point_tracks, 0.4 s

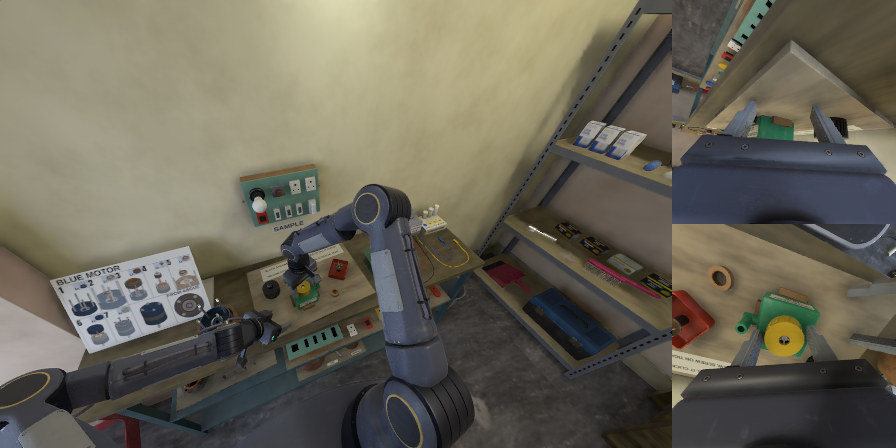R -117 230 808, 0 74 67, -66 50 -55, 62. L -199 327 773, 32 15 93, -88 -32 35, 76. Base. Camera 1498, 0 -74 -67
0: (298.7, 266.3, 0.728)
1: (310.6, 279.3, 0.831)
2: (293.8, 294.4, 0.785)
10: (254.5, 327.9, 0.661)
11: (266.8, 311.4, 0.790)
12: (288.6, 324.5, 0.756)
base: (0.000, 0.000, 0.000)

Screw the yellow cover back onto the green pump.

0: (298.4, 266.2, 0.728)
1: (306.4, 282.8, 0.820)
2: (297.9, 290.6, 0.796)
10: (255.2, 328.5, 0.666)
11: (267.0, 312.4, 0.795)
12: (288.7, 325.6, 0.761)
